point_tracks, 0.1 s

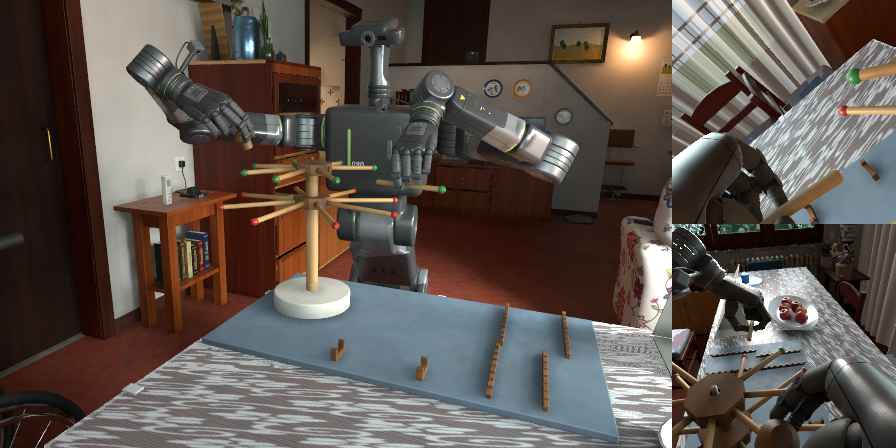R -201 -190 1015, 51 65 56, 67 11 -74, 29, tips 15 25 125, 24 70 125, 5 70 126, -10 43 56, -22 42 51. L 133 -64 936, -3 98 18, 44 -15 89, 0, tips 18 -36 105, 19 -56 107, 7 -45 63, -11 -43 56, -22 -42 51. Base. Camera 476, 1 -97 -24
0: (202.2, 87.2, 0.948)
1: (233.9, 133.5, 1.033)
2: (246.1, 132.8, 0.997)
3: (0.015, 0.025, 0.125)
4: (0.024, 0.070, 0.125)
5: (0.005, 0.070, 0.126)
6: (-0.010, 0.043, 0.056)
7: (-0.022, 0.042, 0.051)
10: (406.5, 127.9, 0.914)
11: (404.5, 190.0, 0.945)
12: (401.4, 190.9, 0.927)
13: (0.018, -0.036, 0.105)
14: (0.019, -0.056, 0.107)
15: (0.007, -0.045, 0.063)
16: (-0.011, -0.043, 0.056)
17: (-0.022, -0.042, 0.051)
base: (0.000, 0.000, 0.000)

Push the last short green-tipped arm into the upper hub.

0: (202.0, 87.3, 0.948)
1: (235.5, 133.5, 1.028)
2: (244.0, 133.0, 1.002)
3: (0.016, 0.037, 0.122)
4: (0.023, 0.064, 0.124)
5: (0.005, 0.065, 0.124)
10: (378.7, 114.2, 0.957)
11: (379.1, 173.6, 0.992)
12: (375.9, 174.7, 0.974)
13: (0.018, -0.040, 0.103)
14: (0.020, -0.052, 0.105)
15: (0.007, -0.044, 0.063)
16: (-0.010, -0.043, 0.056)
17: (-0.021, -0.041, 0.051)
